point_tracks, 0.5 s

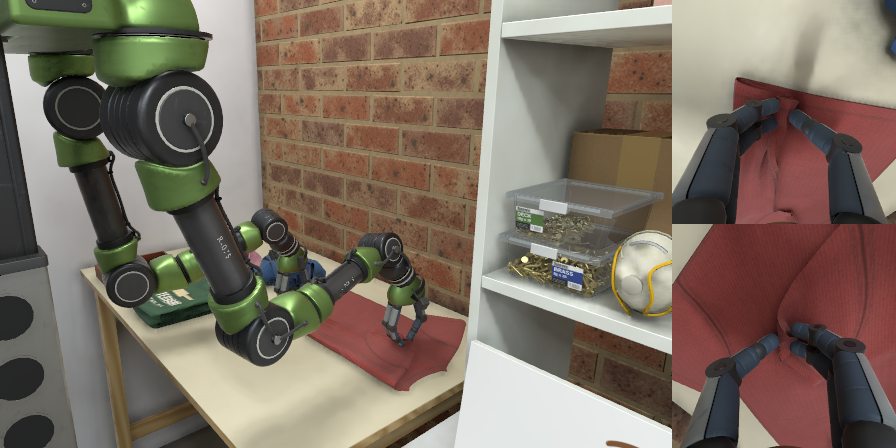R 159 261 1154, 1 96 27, -89 13 -43, 12, tips 0 -14 145, 12 16 146, -12 13 147. L -114 206 1353, 1 96 27, 71 -20 68, 11, tips 0 14 145, 12 -13 147, -12 -14 147. Base. Camera 587, 0 -96 -27
0: (405.4, 287.5, 1.122)
1: (409.5, 334.2, 1.161)
2: (398.1, 337.3, 1.147)
3: (0.000, -0.014, 0.145)
4: (0.012, 0.016, 0.146)
5: (-0.012, 0.013, 0.147)
10: (291.4, 257.3, 1.321)
11: (297.1, 297.5, 1.363)
12: (288.4, 300.9, 1.343)
13: (0.000, 0.014, 0.145)
14: (0.012, -0.013, 0.147)
15: (-0.012, -0.014, 0.147)
base: (0.000, 0.000, 0.000)

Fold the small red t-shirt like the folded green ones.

0: (403.4, 288.2, 1.119)
1: (405.5, 335.6, 1.156)
2: (398.2, 337.5, 1.147)
3: (0.000, -0.007, 0.145)
4: (0.012, 0.008, 0.146)
5: (-0.012, 0.004, 0.147)
10: (289.4, 257.8, 1.317)
11: (293.8, 298.7, 1.356)
12: (288.1, 300.9, 1.342)
13: (0.000, 0.005, 0.146)
14: (0.012, -0.003, 0.147)
15: (-0.012, -0.005, 0.147)
